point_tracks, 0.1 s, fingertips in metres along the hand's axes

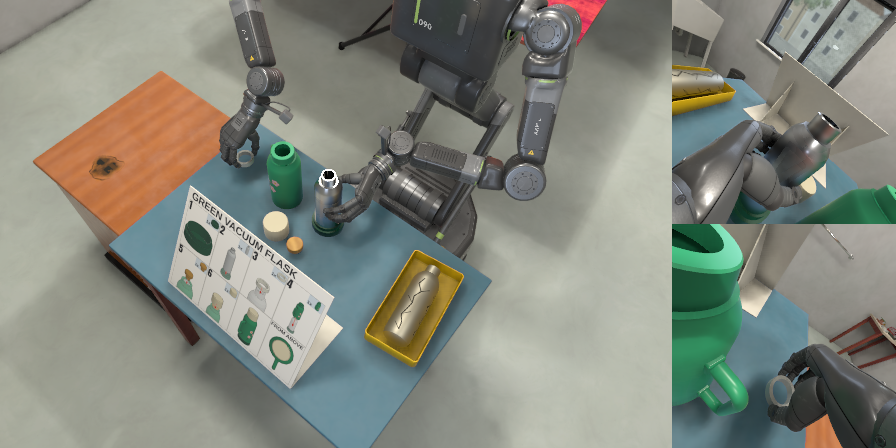R -243 -175 1406, -2 52 86, -75 56 -36, 40, tips 15 16 124, 21 71 126, 4 71 126, -13 63 121, -27 65 109. L -20 -61 1282, -96 23 17, -11 -85 51, 59, tips 14 -10 124, 20 -83 125, 4 -84 125, -12 -84 122, -28 -81 109. Base. Camera 1926, 2 -51 -86
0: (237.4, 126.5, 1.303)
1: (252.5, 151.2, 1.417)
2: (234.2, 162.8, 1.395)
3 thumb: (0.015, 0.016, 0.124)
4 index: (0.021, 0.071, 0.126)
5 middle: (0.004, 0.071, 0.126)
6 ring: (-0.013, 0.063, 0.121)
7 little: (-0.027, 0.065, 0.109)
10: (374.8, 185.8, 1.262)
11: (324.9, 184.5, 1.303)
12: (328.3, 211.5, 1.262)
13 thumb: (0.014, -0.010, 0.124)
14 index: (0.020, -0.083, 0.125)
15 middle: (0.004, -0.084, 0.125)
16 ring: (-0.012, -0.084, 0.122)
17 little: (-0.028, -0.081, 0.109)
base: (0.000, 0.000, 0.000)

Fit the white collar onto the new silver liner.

0: (237.1, 125.7, 1.301)
1: (250.1, 151.9, 1.412)
2: (236.3, 160.7, 1.395)
3 thumb: (0.017, 0.038, 0.121)
4 index: (0.020, 0.057, 0.122)
5 middle: (0.004, 0.063, 0.123)
10: (374.9, 185.6, 1.262)
11: (325.3, 186.8, 1.298)
12: (328.1, 208.6, 1.266)
13 thumb: (0.015, -0.035, 0.120)
14 index: (0.020, -0.072, 0.124)
15 middle: (0.004, -0.074, 0.123)
16 ring: (-0.012, -0.080, 0.121)
17 little: (-0.028, -0.080, 0.109)
